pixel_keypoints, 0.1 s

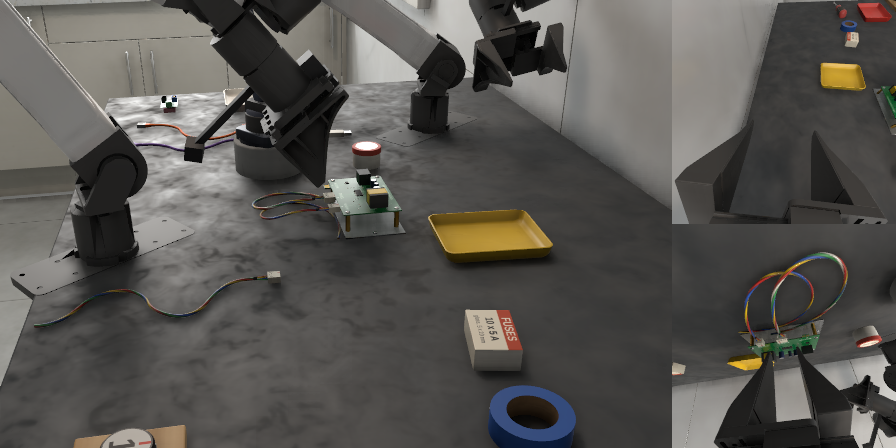R -27 -62 868, 63 64 44, -19 -42 89, 32. L 277 -212 998, 24 85 -46, -97 26 -2, 75. Camera 379, -1 -90 -43

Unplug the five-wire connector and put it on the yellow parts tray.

R416335506486452506479428506
